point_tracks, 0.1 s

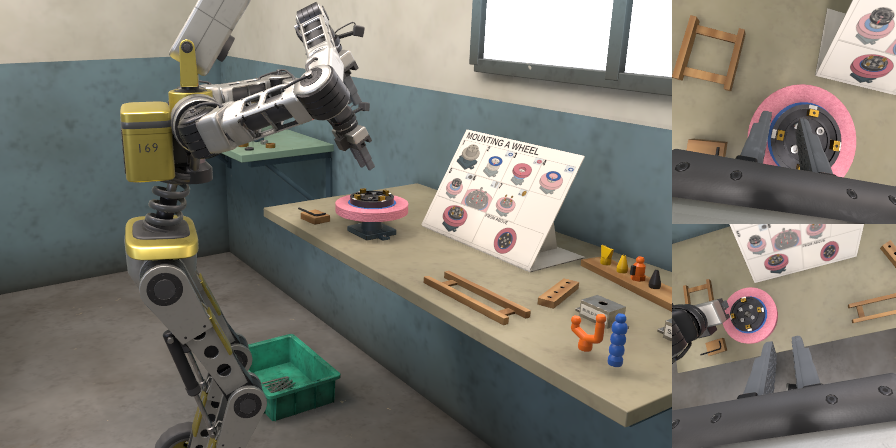R 39 -295 1671, 43 75 50, 51 26 -82, 20. L 83 -167 1963, 43 75 51, 51 26 -82, 30. Base. Camera 619, 0 -95 -30
0: (329.1, 53.4, 1.611)
1: (347.0, 96.7, 1.688)
2: (355.9, 98.6, 1.655)
10: (346.7, 127.3, 1.902)
11: (370.0, 164.4, 1.942)
12: (360.2, 161.0, 1.983)
base: (0.000, 0.000, 0.000)

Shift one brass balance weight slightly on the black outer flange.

10: (332.6, 121.5, 1.919)
11: (355.9, 158.5, 1.959)
12: (346.5, 155.2, 2.000)
